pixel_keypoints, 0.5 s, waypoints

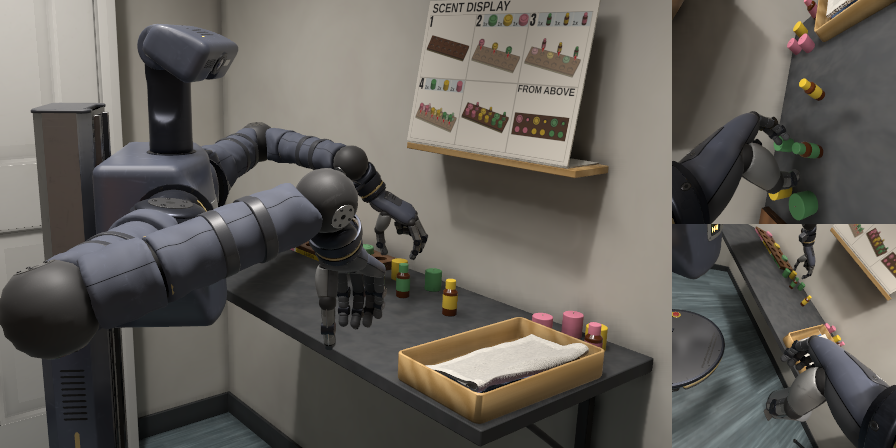R 4 138 990, -2 97 24, 32 -22 92, 62, tips 15 9 125, 21 85 125, 4 85 126, -13 86 122, -27 88 109. L 137 58 1621, 4 89 46, -97 -7 23, 48, tips 15 -15 124, 24 -78 125, 6 -78 125, -10 -41 66, -21 -39 59. Base. Camera 1342, 1 -97 -24

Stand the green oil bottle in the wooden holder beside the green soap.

R504523500491670498511636502t500500500i500500500m500500500r500500500l500500500 L565477496551549495580552496t500500500i500500500m500500500r500500500l500500500 B500500500
